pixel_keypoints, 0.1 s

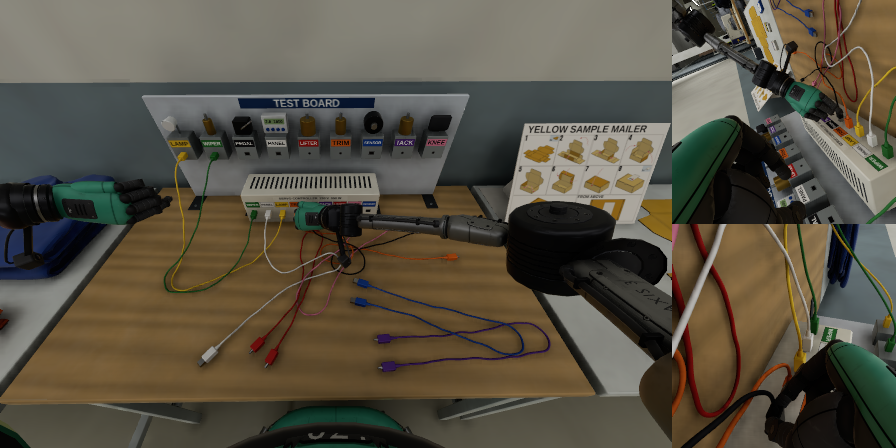R -75 -17 718, -3 -15 99, -100 6 -2, 2, tips 16 35 124, 16 59 125, 7 45 63, -10 43 56, -22 42 51. L -366 -54 494, 29 -39 88, -94 -29 18, 12, tips 16 -28 124, 15 -66 125, 7 -43 74, -10 -40 66, -22 -39 59. Base. Head 0 43. Camera 566, 0 -69 -73

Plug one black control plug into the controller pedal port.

R470497500477488500472489500t502532485i507467482m500500500r500500500l500500500 L253491500t500500500i500500499m500500500r500500500l500500500 B500500500
